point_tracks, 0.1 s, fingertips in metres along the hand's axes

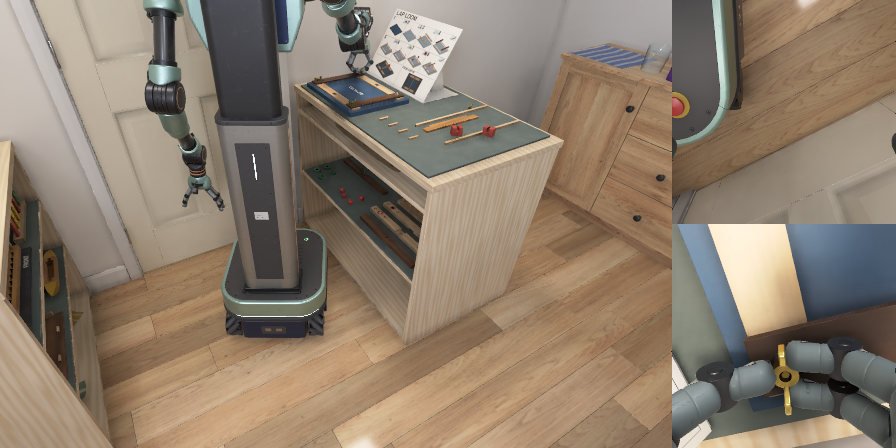R 106 -687 1880, -1 78 62, -95 19 -24, 4, tips 0 -13 130, 12 8 130, -12 9 130. L -538 -76 1680, -6 78 62, -100 -7 -2, 126, tips 0 75 145, 12 -74 147, -12 -74 147. Base. Camera 1480, 0 -78 -62
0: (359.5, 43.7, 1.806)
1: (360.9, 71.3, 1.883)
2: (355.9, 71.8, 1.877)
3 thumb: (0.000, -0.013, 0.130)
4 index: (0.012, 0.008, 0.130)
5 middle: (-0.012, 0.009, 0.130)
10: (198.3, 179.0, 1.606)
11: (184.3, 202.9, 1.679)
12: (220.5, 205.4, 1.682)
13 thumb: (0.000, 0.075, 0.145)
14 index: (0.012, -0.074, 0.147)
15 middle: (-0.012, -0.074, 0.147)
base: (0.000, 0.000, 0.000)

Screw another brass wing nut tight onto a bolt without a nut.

0: (359.4, 43.8, 1.805)
1: (360.6, 71.8, 1.878)
2: (356.2, 71.5, 1.881)
3 thumb: (0.000, -0.008, 0.127)
4 index: (0.012, 0.003, 0.127)
5 middle: (-0.012, 0.004, 0.128)
